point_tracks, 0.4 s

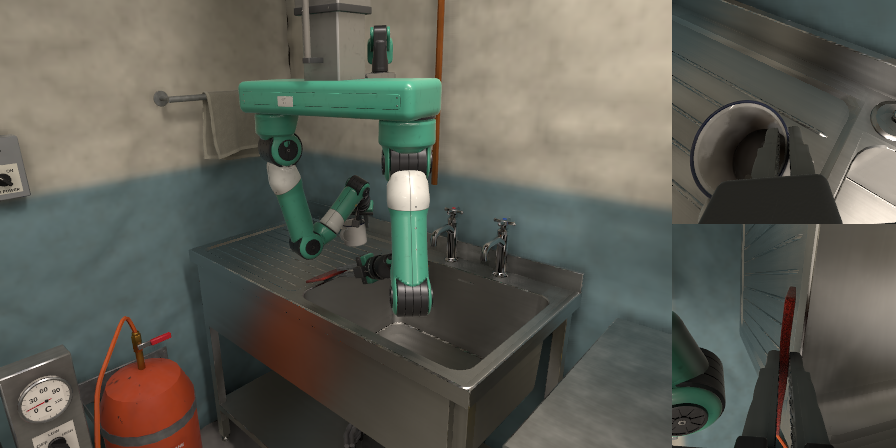R 18 146 1470, -63 14 76, 28 96 5, 8. L 101 0 1708, 14 47 87, 98 3 -17, 8. Base. Camera 1552, -3 -95 -32
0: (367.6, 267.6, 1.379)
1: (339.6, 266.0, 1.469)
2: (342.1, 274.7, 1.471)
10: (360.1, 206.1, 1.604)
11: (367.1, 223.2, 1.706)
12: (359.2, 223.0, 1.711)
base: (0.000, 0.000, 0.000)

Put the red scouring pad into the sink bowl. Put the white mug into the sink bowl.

0: (387.1, 279.8, 1.328)
1: (359.4, 281.8, 1.423)
2: (361.6, 288.3, 1.422)
10: (374.7, 212.8, 1.530)
11: (383.6, 230.5, 1.628)
12: (377.8, 230.0, 1.634)
